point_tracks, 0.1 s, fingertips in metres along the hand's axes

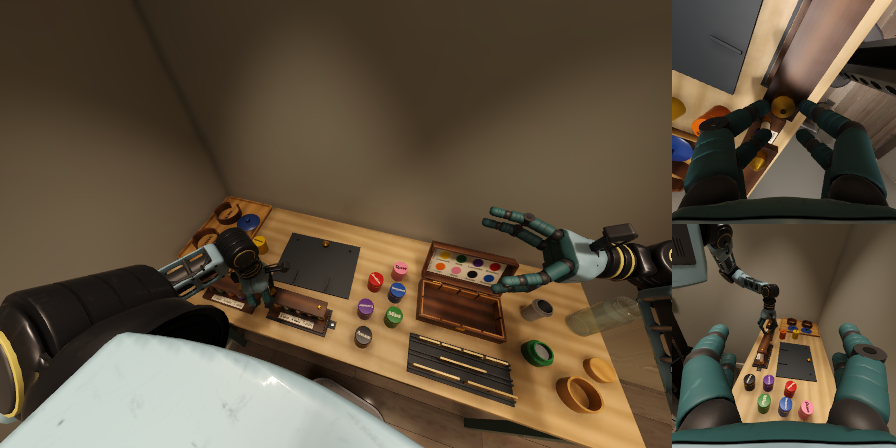R 285 44 400, -97 -9 23, 20 -84 50, 112, tips 19 -66 131, 19 66 131, -19 66 131, -19 -66 131. L -202 193 645, 1 64 76, 20 75 -63, 29, tips 19 23 131, 19 -22 131, -19 -22 131, -19 22 131. Base. Camera 748, 0 -63 -78
0: (582.1, 256.8, 0.372)
1: (504.5, 284.9, 0.367)
2: (492.9, 216.7, 0.432)
3 thumb: (0.019, -0.066, 0.131)
4 index: (0.019, 0.066, 0.131)
5 middle: (-0.019, 0.066, 0.131)
6 ring: (-0.019, -0.066, 0.131)
10: (250.7, 270.8, 0.553)
11: (263.3, 299.8, 0.630)
12: (263.2, 283.5, 0.661)
13 thumb: (0.019, 0.023, 0.131)
14 index: (0.019, -0.022, 0.131)
15 middle: (-0.019, -0.022, 0.131)
16 ring: (-0.019, 0.022, 0.131)
base: (0.000, 0.000, 0.000)

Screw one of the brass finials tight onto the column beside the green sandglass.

0: (582.2, 256.9, 0.372)
1: (504.5, 285.0, 0.367)
2: (492.9, 216.7, 0.432)
10: (250.7, 270.8, 0.553)
11: (263.3, 298.1, 0.633)
12: (263.3, 285.0, 0.658)
13 thumb: (0.019, 0.018, 0.131)
14 index: (0.019, -0.017, 0.131)
15 middle: (-0.019, -0.017, 0.131)
16 ring: (-0.019, 0.018, 0.131)
